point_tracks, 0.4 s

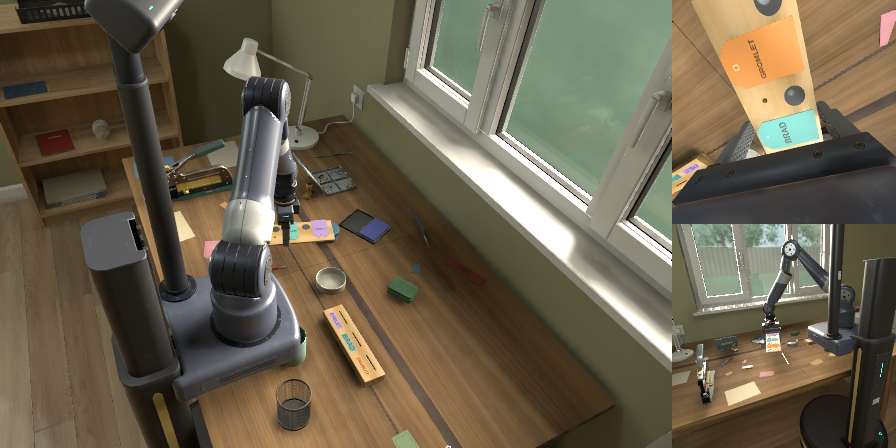R -157 23 1591, -4 76 65, -16 -65 74, 91. Base. Camera 1929, 5 -75 -66
0: (282.9, 199.7, 1.513)
1: (285.4, 242.7, 1.549)
2: (282.3, 218.8, 1.632)
base: (0.000, 0.000, 0.000)

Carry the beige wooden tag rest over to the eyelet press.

0: (269.3, 204.6, 1.576)
1: (271.5, 244.6, 1.617)
2: (269.6, 223.3, 1.692)
